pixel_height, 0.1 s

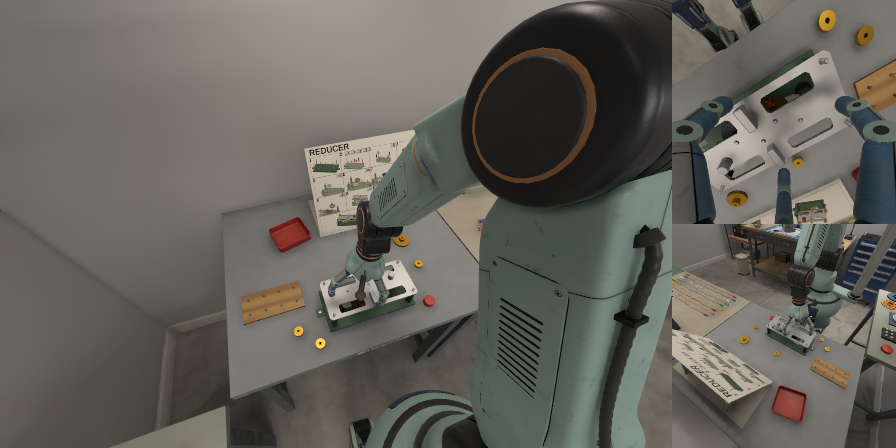R 58 614 318, -10 99 -4, -74 -5 67, 125, tips 0 -70 147, 61 35 147, -61 35 146. Base. Camera 715, 0 76 65, 100 0 0

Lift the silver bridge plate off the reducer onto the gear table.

R357287090500500500484t500508501i493496501m505497501 B500500500
